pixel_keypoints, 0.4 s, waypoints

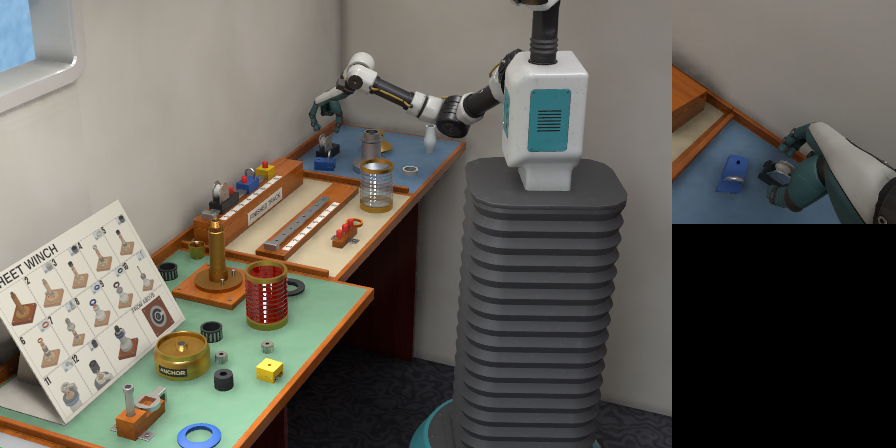R -28 -293 3018, 0 91 42, -90 -18 39, 50, tips 15 14 125, 24 79 126, 6 79 125, -10 40 66, -22 39 59. Base. Camera 1113, 0 -91 -42

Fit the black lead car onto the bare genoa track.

R490320525501378524479373525t500501500i500500500m500500500r500500501l500500500 B500500500
